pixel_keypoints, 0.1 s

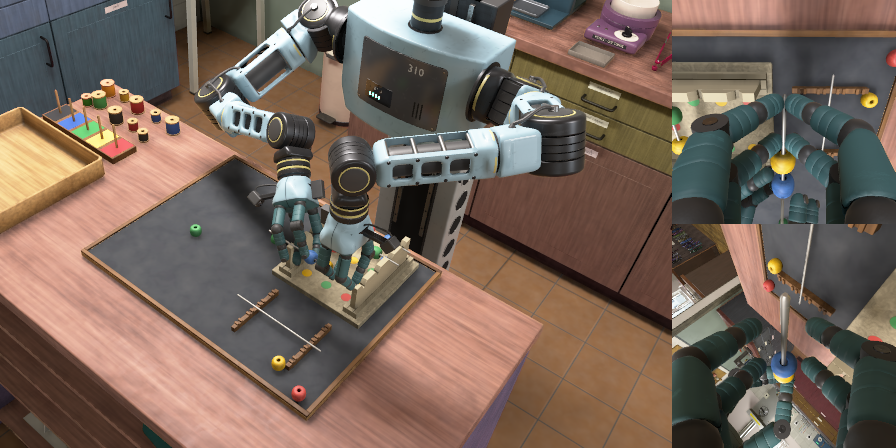R -61 52 1156, 9 97 -21, 36 16 92, 32, tips 19 -24 131, 19 24 131, -19 23 131, -19 -23 130. L 14 85 1113, -4 76 65, -61 50 -62, 0, tips 19 8 131, 19 -8 131, -19 -8 130, -19 8 131. Base. Camera 949, 8 -74 -67

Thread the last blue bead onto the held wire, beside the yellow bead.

R457434502456531505468536501t500500500i500500500m500501500r500499500 L511492500t500498499i500504498m500505498r500495498
